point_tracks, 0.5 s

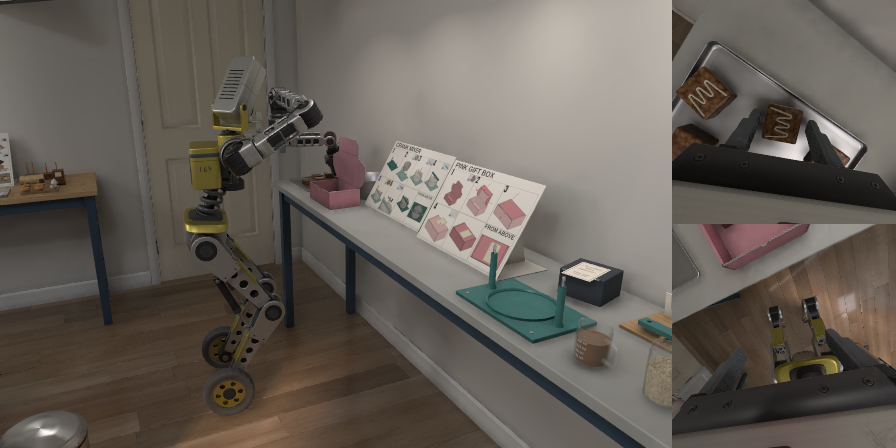R -227 -315 2213, 1 95 31, 25 30 -92, 110. L 22 -240 2717, 24 83 51, 71 21 -67, 63. Base. Camera 632, -1 -95 -31
0: (278.5, 116.7, 2.176)
1: (277.4, 143.8, 2.273)
2: (282.3, 149.0, 2.153)
10: (333.5, 154.2, 2.657)
11: (345.2, 176.7, 2.690)
12: (333.5, 174.3, 2.745)
base: (0.000, 0.000, 0.000)

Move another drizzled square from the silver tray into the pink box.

10: (333.4, 154.3, 2.657)
11: (343.4, 176.4, 2.697)
12: (335.1, 174.7, 2.737)
